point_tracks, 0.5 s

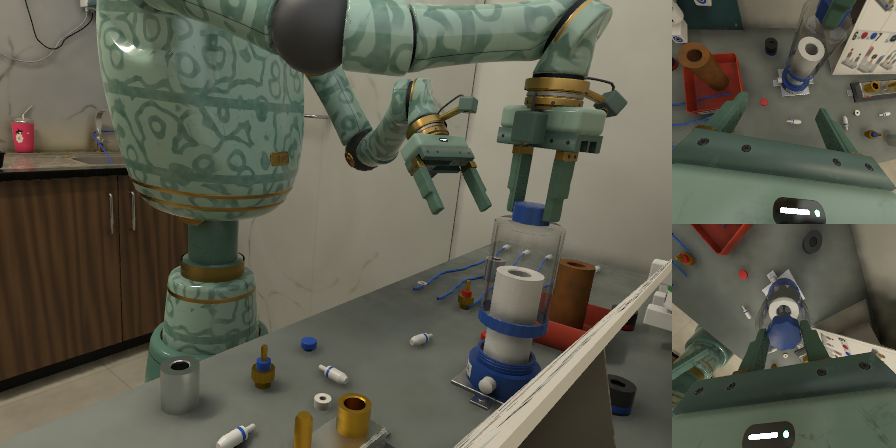R 246 -21 586, -9 97 23, 48 24 -85, 44. L 196 -32 742, 30 87 -39, -85 5 -53, 95. Base. Camera 1144, 8 -97 -23
0: (551.2, 107.0, 0.559)
1: (512.1, 200.8, 0.613)
2: (555.0, 211.7, 0.559)
10: (430.7, 141.5, 0.789)
11: (432.4, 204.0, 0.712)
12: (484.3, 201.7, 0.772)
base: (0.000, 0.000, 0.000)

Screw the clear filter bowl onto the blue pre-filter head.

0: (543.8, 144.4, 0.569)
1: (508.9, 234.3, 0.619)
2: (544.0, 246.2, 0.573)
10: (430.8, 141.5, 0.788)
11: (432.4, 204.1, 0.711)
12: (484.3, 201.8, 0.772)
